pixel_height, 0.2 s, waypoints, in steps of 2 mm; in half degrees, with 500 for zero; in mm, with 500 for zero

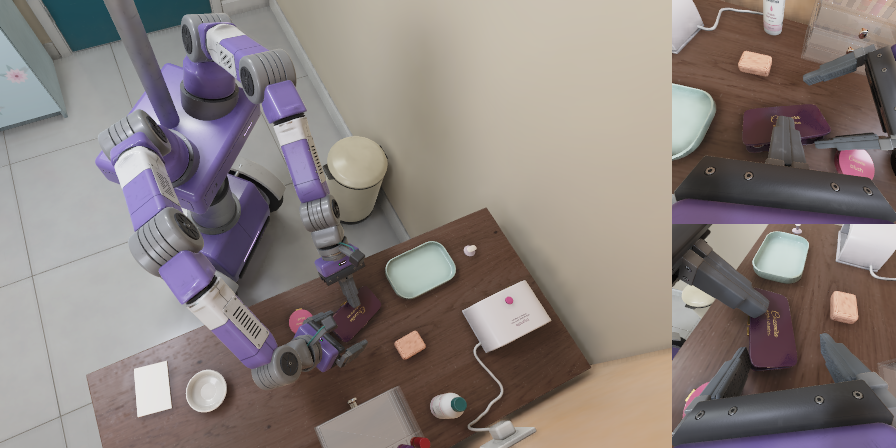R 91 997 196, 62 66 43, 71 -23 -67, 94. L 112 981 264, 38 65 -66, -87 0 -50, 0. Camera 1885, 7 91 42, 100 -7 0

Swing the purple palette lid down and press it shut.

R343331443505500506500 L352299451501500501500
